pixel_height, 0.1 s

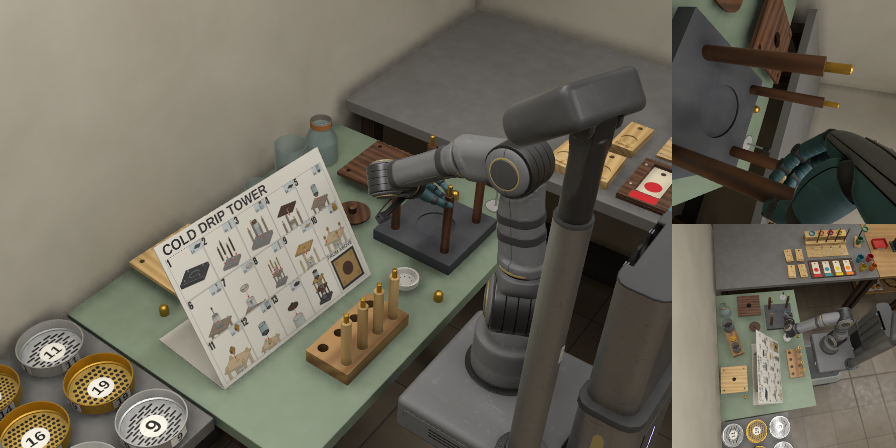R 221 1071 1383, 76 65 -2, 3 0 100, 13, tips 11 27 104, 20 52 104, 4 52 104. Base. Camera 1237, 0 63 77, 100 1 0

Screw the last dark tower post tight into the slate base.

R446200166500524499487t506528486i498488495m501488494 B500500500
